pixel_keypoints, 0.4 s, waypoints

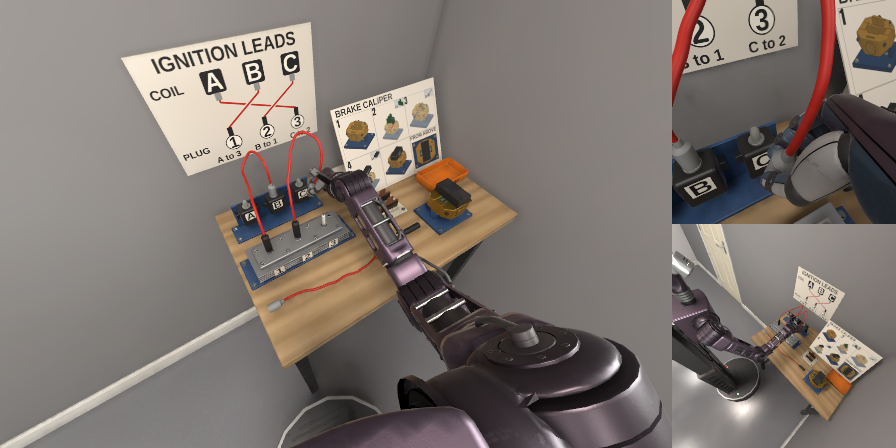R -68 -98 736, -67 34 66, 23 -75 62, 12, tips 14 26 104, 19 49 105, 5 52 105, -8 36 47, -18 35 42. Base. Head -23 51. Camera 675, 0 -62 -78

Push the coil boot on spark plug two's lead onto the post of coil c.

R486388561461423566463417555t503519493i498492497m500489495r500499500l500500500 B500500500 E500499
